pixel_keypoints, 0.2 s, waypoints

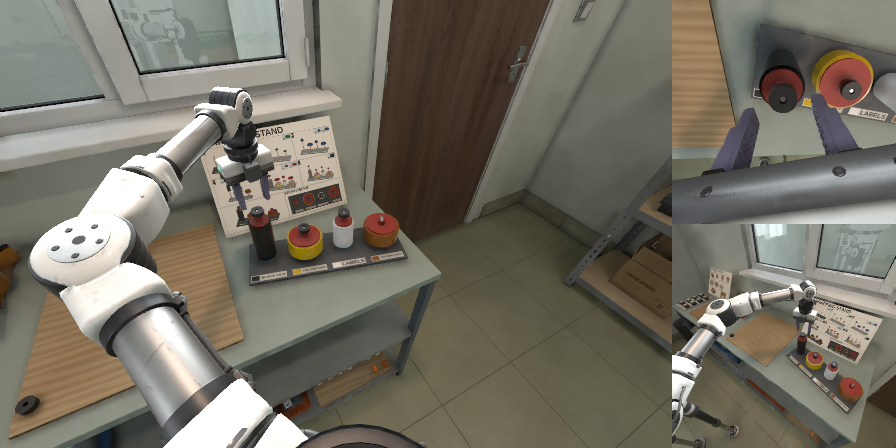R -197 -60 716, 1 73 68, 79 -42 44, 52. Base. Camera 659, 0 -74 -67

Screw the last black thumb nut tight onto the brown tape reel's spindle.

R409409522 B500500500
